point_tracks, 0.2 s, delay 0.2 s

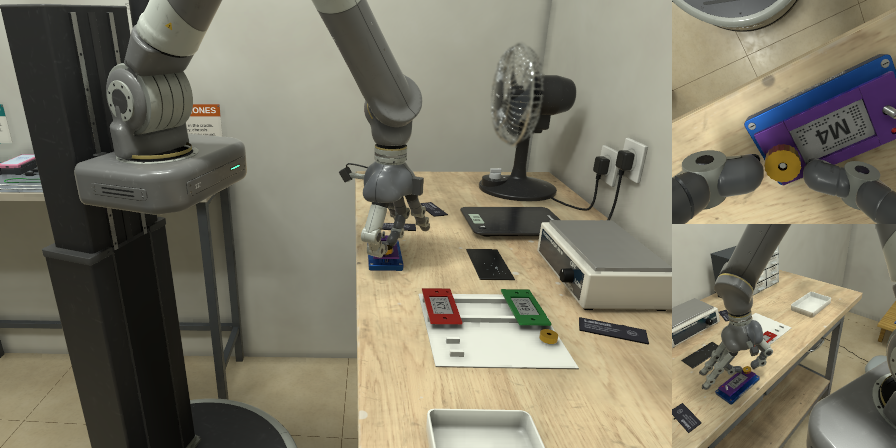R 100 46 999, 0 93 38, 51 -32 79, 26, tips 0 -26 158, 30 124 157, 0 23 160, -30 122 159. Camera 459, -1 -93 -38
0: (388.2, 188.4, 0.954)
1: (380.7, 251.0, 0.981)
2: (390.9, 242.5, 1.017)
3: (0.000, -0.026, 0.158)
4: (0.030, 0.124, 0.157)
5: (0.000, 0.023, 0.160)
6: (-0.030, 0.122, 0.159)

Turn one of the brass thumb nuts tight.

0: (387.3, 188.3, 0.954)
1: (390.1, 251.3, 0.979)
2: (380.4, 242.1, 1.020)
6: (-0.030, 0.125, 0.156)
